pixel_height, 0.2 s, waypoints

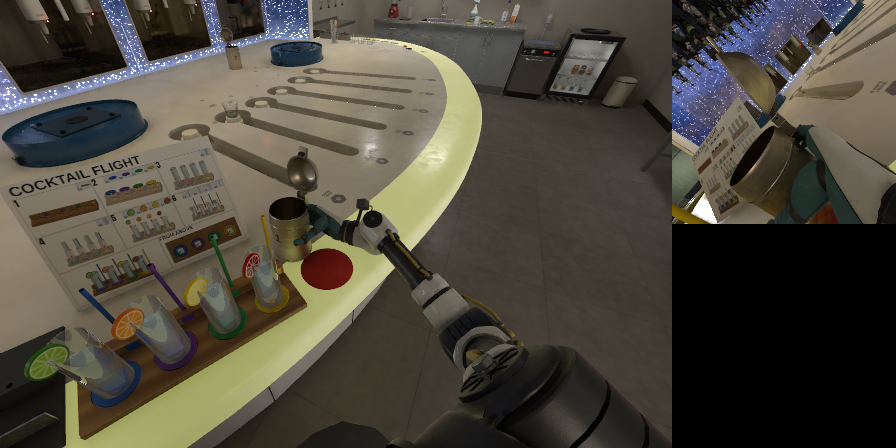R -116 500 554, -96 7 -27, -27 0 96, 96, tips 15 -23 117, 21 116 118, 4 117 119, -12 118 115, -29 115 94. Base. Head -35 41. Camera 595, 0 67 74, 100 0 0

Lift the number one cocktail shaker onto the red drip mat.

R290223096t500511506i500489506m500488506r500488506l501489508 B500500500 E501500
